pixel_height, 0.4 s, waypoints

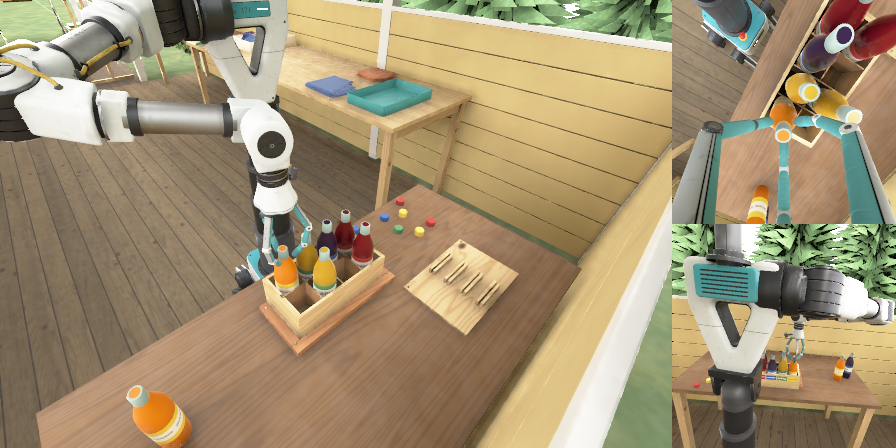R -113 526 498, 0 100 0, 67 0 -74, 36, tips 0 -25 199, 21 12 200, -21 12 199. Base. Camera 721, 1 66 76, 100 -2 0

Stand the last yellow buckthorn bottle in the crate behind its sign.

R281243229499500500500t500500501i500500500m500500500 B500500500
